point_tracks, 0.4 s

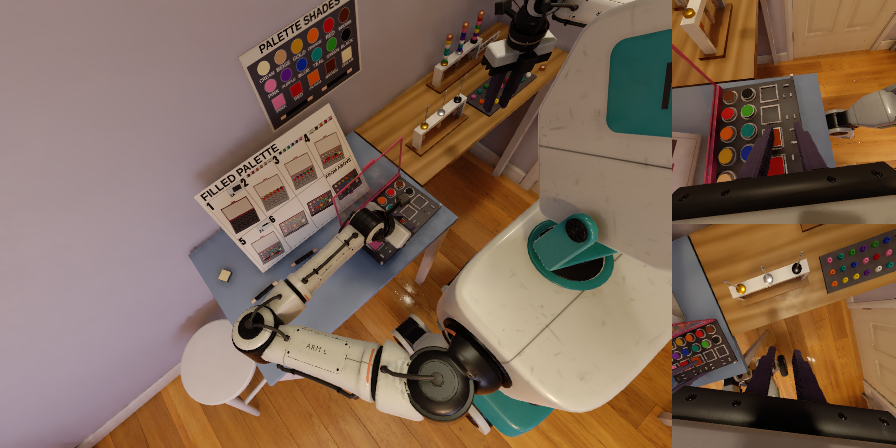R 406 -305 781, 13 43 89, 97 -26 -2, 30. L 199 -2 886, 52 -2 86, 67 63 -39, 36. Base. Camera 857, -13 -42 -90
0: (513.0, 60.4, 0.674)
1: (485.2, 105.5, 0.782)
2: (504.3, 100.3, 0.781)
10: (388.6, 223.2, 0.783)
11: (411.4, 228.5, 0.875)
12: (396.6, 216.3, 0.897)
base: (0.000, 0.000, 0.000)

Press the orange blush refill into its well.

0: (513.1, 60.4, 0.674)
1: (485.3, 105.5, 0.782)
2: (504.3, 100.2, 0.781)
10: (388.6, 222.5, 0.779)
11: (411.5, 228.0, 0.871)
12: (396.6, 215.8, 0.893)
